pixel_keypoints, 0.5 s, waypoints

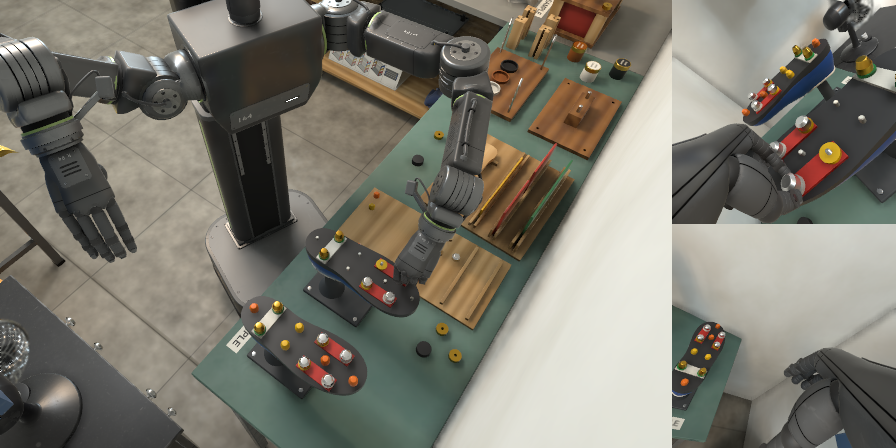R -293 -5 645, -2 55 83, 52 71 -46, 81, tips 13 -10 103, 18 89 104, 3 90 105, -11 90 102, -24 88 86. L 131 97 920, 0 54 84, 61 -67 43, 5, tips 13 -28 104, 13 -53 105, 6 -38 52, -9 -34 48, -18 -34 43. Base. Camera 1015, 2 -55 -83

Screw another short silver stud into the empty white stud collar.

R240404500 L576526501570565502564585497t500502500i500499500m500500500r500501500l500500500 B500500500
